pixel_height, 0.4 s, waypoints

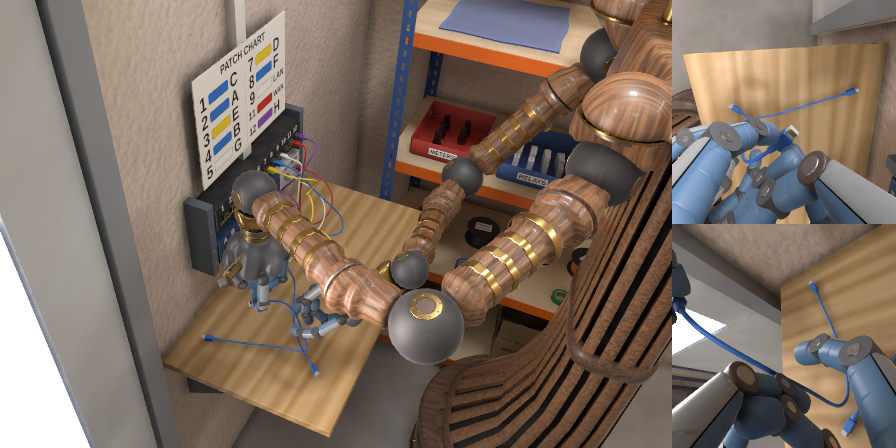R -30 1088 902, -84 53 -7, 54 84 0, 0, tips 0 18 152, 27 0 179, 0 -24 110, -27 0 179. L -115 990 878, -1 100 -1, -95 -1 -32, 0, tips 0 -33 117, 19 0 181, 0 8 149, -10 0 179. Base. Camera 1254, 3 66 75, 100 -5 0

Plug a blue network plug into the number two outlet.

R296318165500500500500t500503500i500500500m500499503r499500500 L256296264t500499505i493500497m500509491r508500495 B500500500
